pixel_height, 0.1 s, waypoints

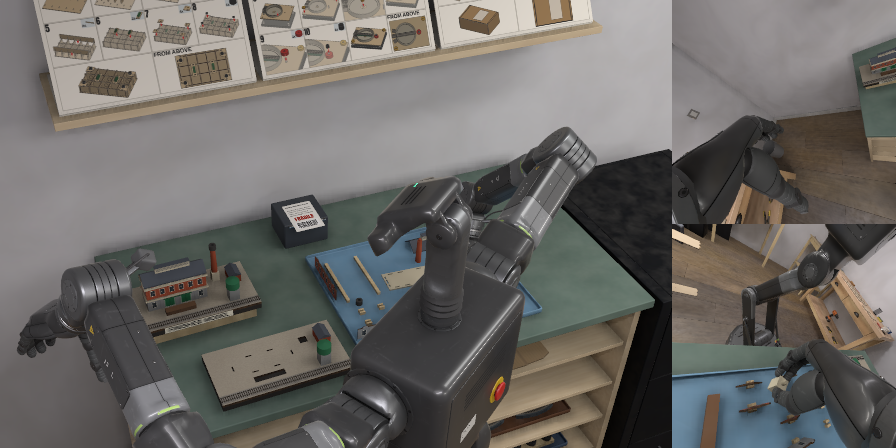R 314 1368 1553, 0 100 0, -25 0 -97, 14, tips 15 32 124, 24 61 125, 6 60 125, -10 42 57, -21 40 53. L -372 952 931, 0 100 0, 83 0 -56, 96, tips 15 12 123, 21 -106 124, 4 -106 125, -13 -107 122, -28 -104 102. Base. Camera 1454, 1 60 80, 100 -1 0

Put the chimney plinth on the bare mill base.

R414297095499473501486t501508498i499495498m500495498r500499500l500501499 L073357502500500500500 B500500500
